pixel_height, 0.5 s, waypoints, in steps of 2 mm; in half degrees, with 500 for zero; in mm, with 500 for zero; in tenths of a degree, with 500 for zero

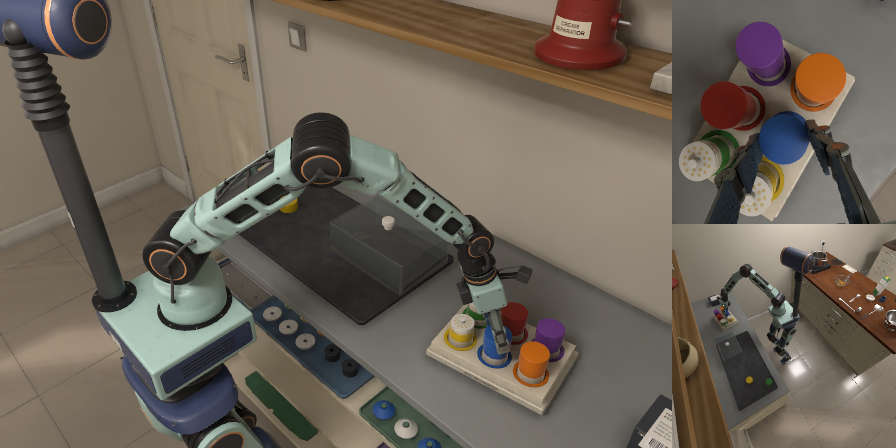R 299 950 887, 29 96 3, 10 1 -99, 57. Base. Camera 1865, -3 59 81, 100 5 0

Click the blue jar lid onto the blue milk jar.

R495331460500500501491 B500500500
